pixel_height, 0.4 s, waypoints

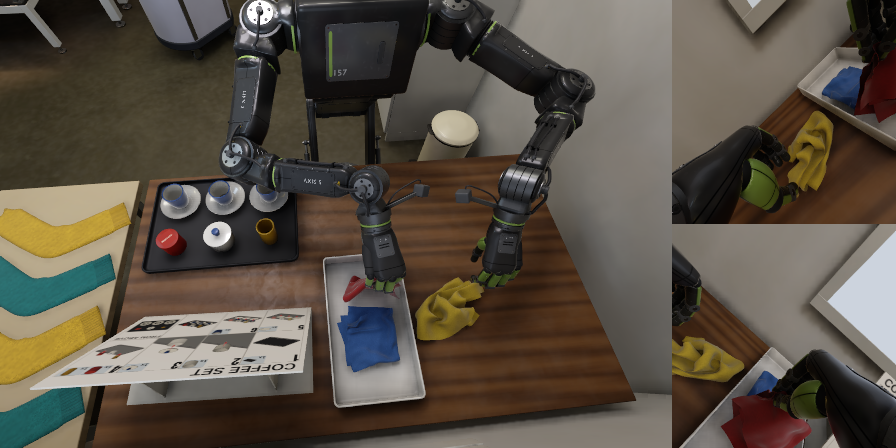R 117 644 183, 6 98 -20, 24 -21 -95, 0, tips 15 40 126, 23 51 126, 3 50 125, -13 47 122, -28 49 109. L 331 677 224, 0 100 1, 8 -1 100, 31, tips 15 -24 124, 21 -70 125, 4 -70 125, -13 -70 122, -27 -72 109. Base. Camera 802, 1 90 44, 100 -1 0

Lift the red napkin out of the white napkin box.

R383222300466491490500t502522492i497488495m501495498r500500500l500501500 L475267124t500499500i500499500m500500500r500499500l500500500 B500500500
